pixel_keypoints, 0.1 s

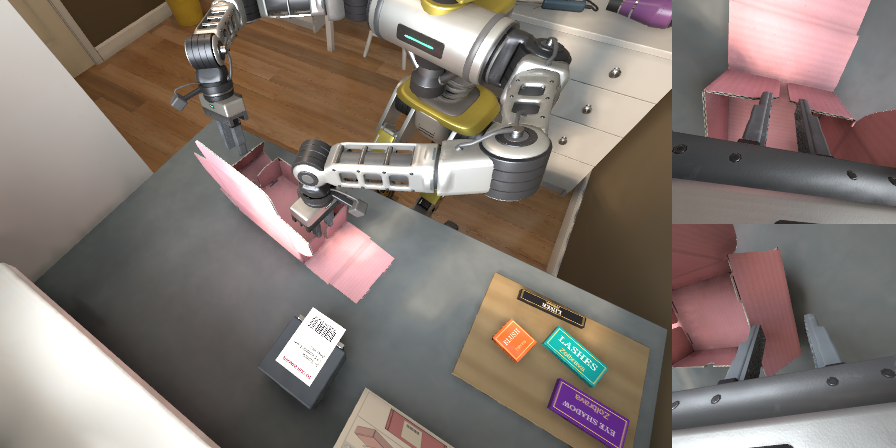R -240 -186 787, 9 74 67, -72 -42 56, 44. L -29 5 718, 3 50 87, -66 66 -36, 26. Base. Camera 1459, -5 -49 -87

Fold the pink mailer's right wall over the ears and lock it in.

R395324490418404487401389495 L482463521480519518495496519
